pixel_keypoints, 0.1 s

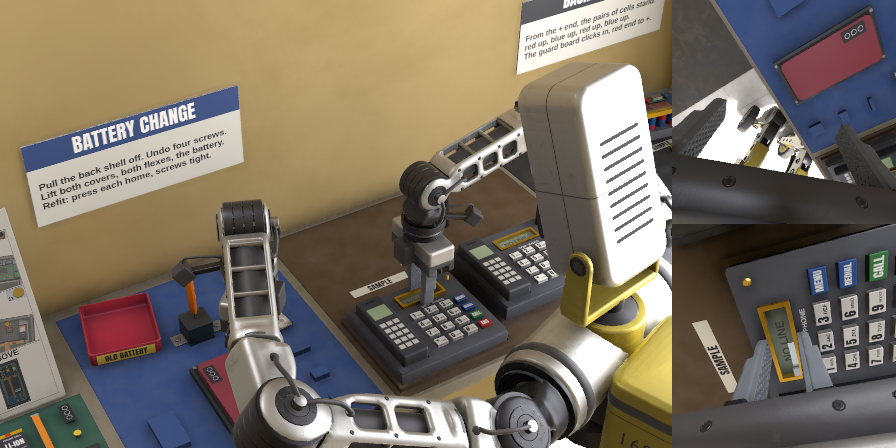R 138 108 1831, 1 80 60, 49 52 -70, 27. L -112 167 1523, 1 80 60, 23 -59 77, 110. Base. Camera 1235, -1 -80 -60

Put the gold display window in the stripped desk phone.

R585512501573583504593615498 L412581500 B500500500
